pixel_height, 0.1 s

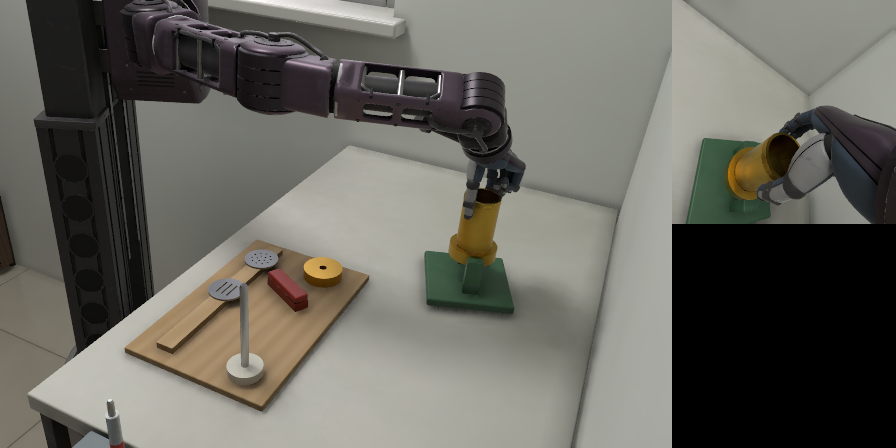R 240 420 827, 0 100 1, 64 0 77, 62, tips 12 2 105, 20 77 105, 5 77 105, -8 34 56, -18 32 50. Base. Camera 569, 3 49 87, 100 -6 0

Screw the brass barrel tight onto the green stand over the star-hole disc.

R481202148500500500500t500500500i500500500m500500500r500500500l501500499 B500500500
